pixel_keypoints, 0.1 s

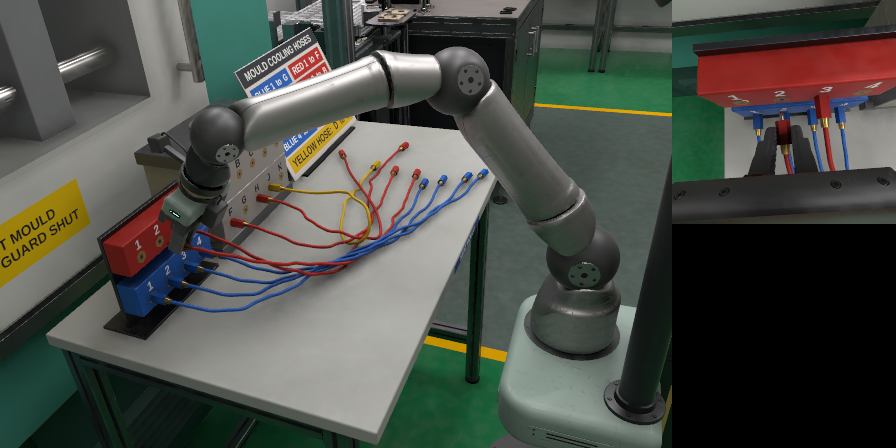R -246 28 982, -39 66 64, 40 -50 76, 16. Base. Camera 664, -8 -85 -52

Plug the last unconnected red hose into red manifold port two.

R358445504337527510344518498
